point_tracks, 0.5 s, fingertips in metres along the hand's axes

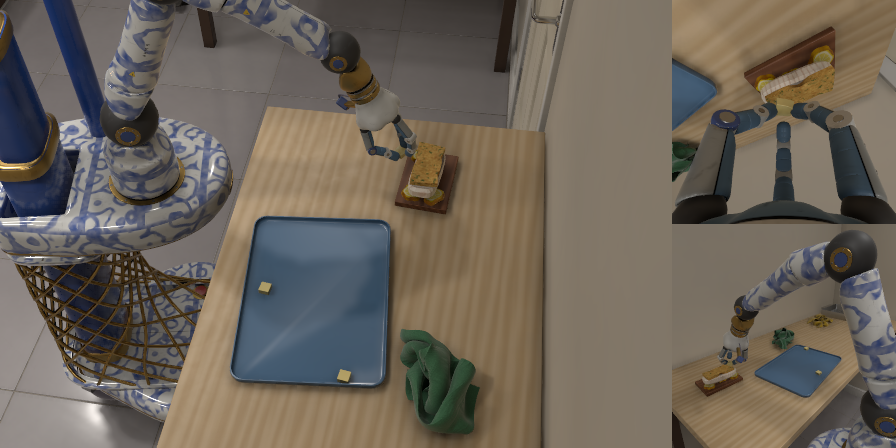R 129 -146 1626, 49 63 61, 82 -56 -9, 18, tips 0 -17 146, 15 9 146, -14 8 146. Base. Camera 1274, -3 -64 -77
0: (372.8, 104.3, 1.553)
1: (393.0, 153.6, 1.627)
2: (409.2, 142.6, 1.624)
3 thumb: (0.000, -0.017, 0.146)
4 index: (0.015, 0.009, 0.146)
5 middle: (-0.014, 0.008, 0.146)
base: (0.000, 0.000, 0.000)

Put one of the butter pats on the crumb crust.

0: (401.6, 96.7, 1.599)
1: (423.3, 147.7, 1.661)
2: (436.1, 135.5, 1.667)
